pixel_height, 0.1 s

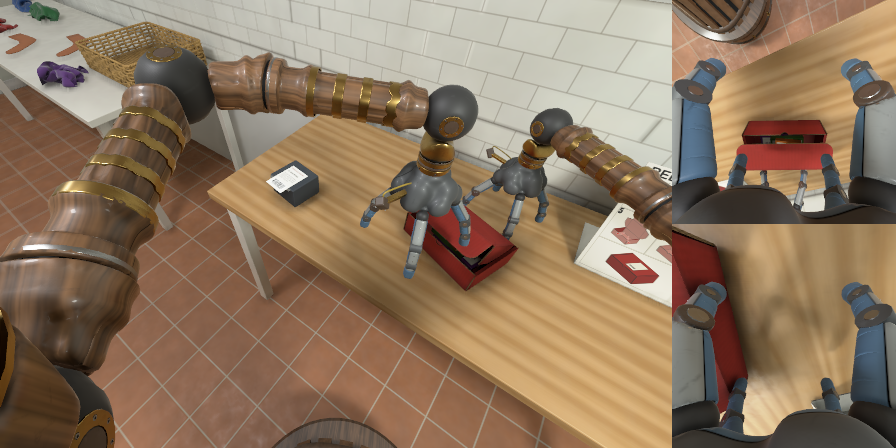R 494 673 631, -1 100 -1, 97 1 -24, 195, tips 0 -110 179, 110 0 179, 0 110 179, -110 0 179. L 172 529 436, 0 100 0, -97 0 24, 195, tips 0 109 179, 110 0 179, 0 -110 179, -110 0 179. Base. Camera 733, 0 76 65, 100 0 0

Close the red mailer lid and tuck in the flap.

R500210060t500500500i500500500m500500500r500500500 L415231192t500500500i500500500m500500500r501500500 B500500500
